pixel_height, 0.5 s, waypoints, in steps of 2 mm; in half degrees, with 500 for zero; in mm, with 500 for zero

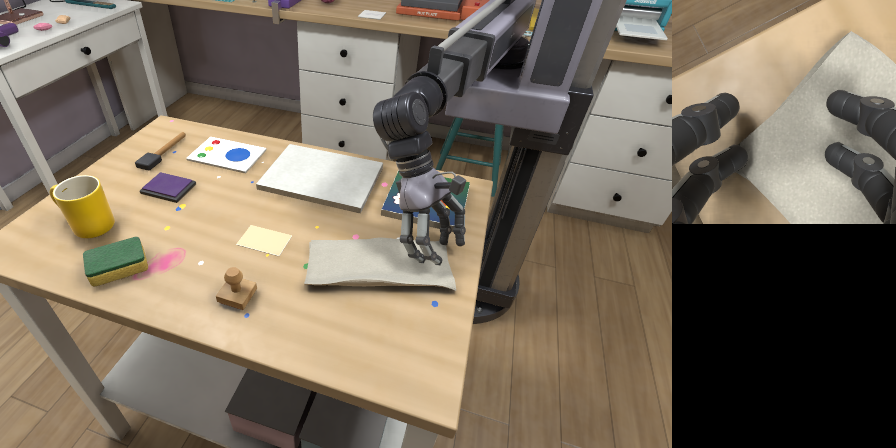R 196 555 572, 35 86 -36, -73 0 -69, 51, tips 18 -34 146, 18 34 147, -18 35 146, -18 -32 146. Camera 1340, 1 66 75, 100 -1 0

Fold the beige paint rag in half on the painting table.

R437248391500500500451t500523494i500468490m500469491r500531491
